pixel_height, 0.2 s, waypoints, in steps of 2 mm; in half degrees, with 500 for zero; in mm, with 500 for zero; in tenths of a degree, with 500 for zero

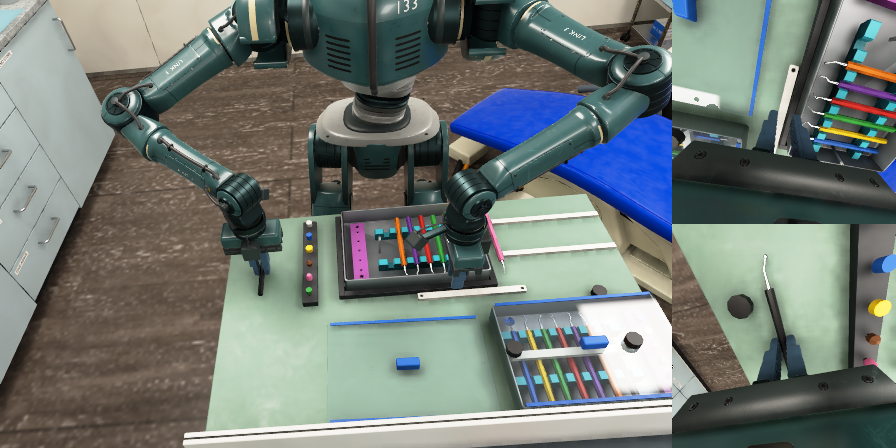R -217 784 632, 0 100 0, 100 0 3, 9. L 162 735 550, -1 100 1, -4 -1 100, 19. Base. Camera 1647, -6 72 69, 100 8 0

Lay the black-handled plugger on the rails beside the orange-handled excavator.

R260264436500500500491 B500500500
